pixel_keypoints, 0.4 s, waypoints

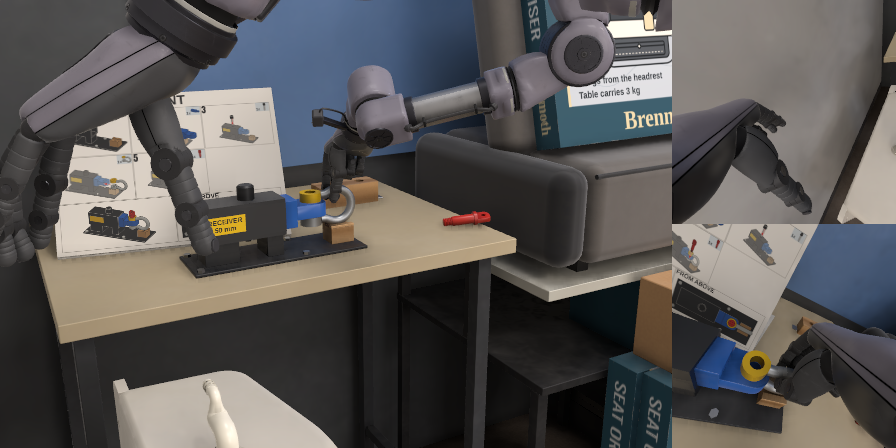R -7 -53 1307, -13 95 28, -22 -30 93, 5, tips 15 39 123, 22 61 125, 5 56 124, -12 43 57, -28 40 51. L -145 8 479, 2 96 29, 100 0 -9, 96, tips 15 12 123, 26 -105 124, 5 -106 125, -16 -106 122, -40 -102 103. Base. Camera 421, -2 -96 -29

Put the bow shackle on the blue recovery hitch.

R503320491498425480492415501t500484502i501509500m500515501r500498508l500498507 L258239500 B500500500
